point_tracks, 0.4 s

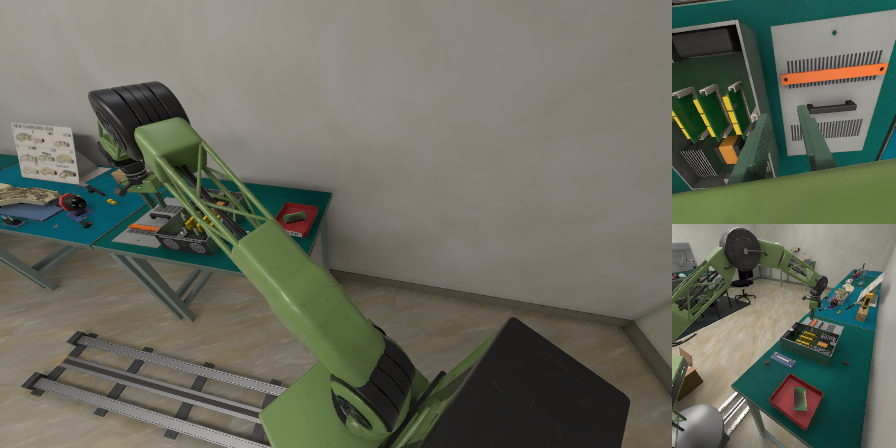R -721 -67 918, 0 74 67, -100 -2 3, 34. Camera 693, 0 -74 -67
0: (141.2, 181.0, 0.838)
1: (164.7, 206.6, 0.918)
2: (151.8, 206.4, 0.919)

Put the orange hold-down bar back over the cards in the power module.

0: (126.5, 185.0, 0.847)
1: (152.3, 207.7, 0.939)
2: (136.8, 212.0, 0.918)
